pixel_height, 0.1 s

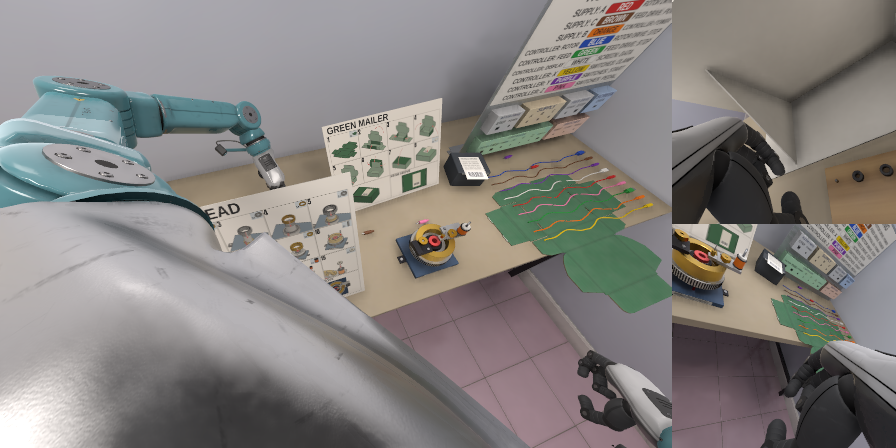R 449 510 -37, 0 100 0, 46 0 89, 16, tips 16 25 107, 17 69 107, 6 43 74. L -177 536 432, 1 100 1, -64 0 76, 12, tips 17 -28 106, 18 -66 108, 6 -44 74. Base. Head 39 58. Camera 672, 0 85 53, 100 0 0

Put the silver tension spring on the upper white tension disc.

R578385162500500500499i501499500m500500500 L263207109500514501501t501500500i500500501m500501500 B500500500
